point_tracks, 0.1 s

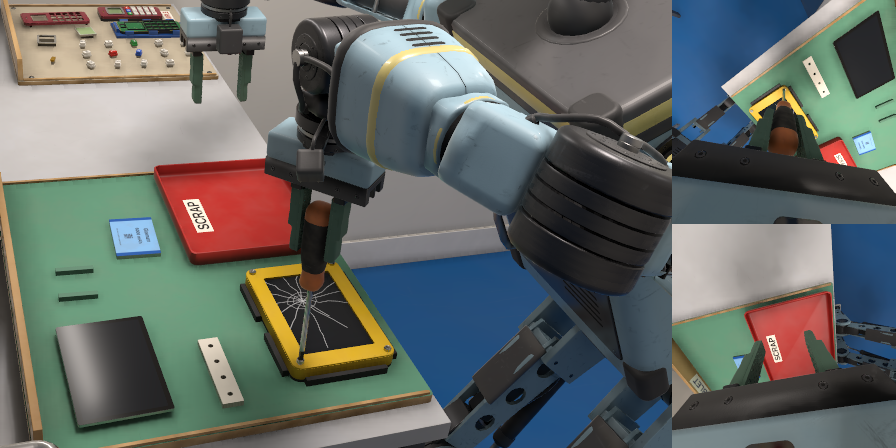R -168 -190 1324, -12 84 53, 93 -10 36, 56. L -21 19 953, -12 85 52, -90 -31 31, 29. Base. Camera 708, 13 -85 -52
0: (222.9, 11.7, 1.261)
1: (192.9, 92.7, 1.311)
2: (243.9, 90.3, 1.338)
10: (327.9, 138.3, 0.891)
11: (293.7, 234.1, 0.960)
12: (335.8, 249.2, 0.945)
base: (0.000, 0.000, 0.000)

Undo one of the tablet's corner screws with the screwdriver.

0: (223.1, 11.6, 1.260)
1: (193.0, 92.7, 1.311)
2: (244.0, 90.3, 1.338)
10: (328.5, 138.4, 0.890)
11: (306.3, 238.6, 0.955)
12: (323.5, 244.8, 0.949)
